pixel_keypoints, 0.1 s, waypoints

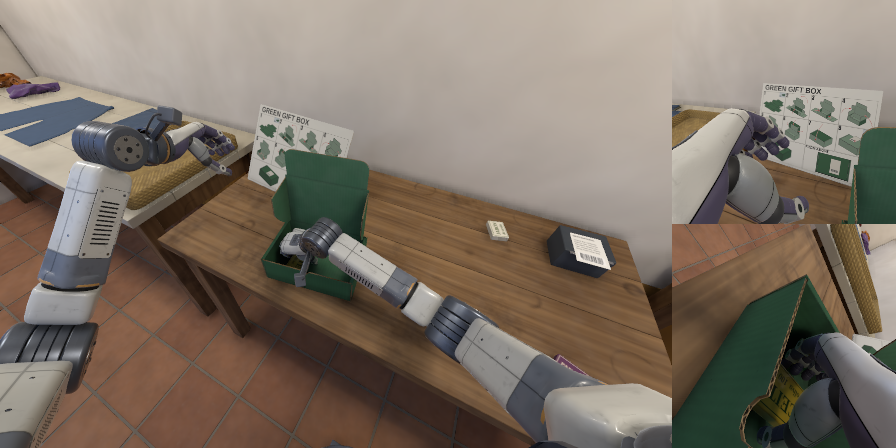R -103 101 775, 15 44 89, -92 -27 29, 69, tips 15 5 125, 21 89 125, 4 89 125, -13 90 121, -27 91 108. L -253 -152 600, 51 33 79, 16 87 -47, 58, tips 15 -10 124, 21 -83 126, 4 -83 125, -13 -83 122, -28 -86 109. Base. Head -7 45. Camera 640, 0 -71 -70

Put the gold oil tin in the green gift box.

R451514461479548464449532469t500499500i500499500m500501501r500501500l500500500 L339352499390418502391384496t500500500i500501500m500500500r500500500l500501500 B500500500 E500497
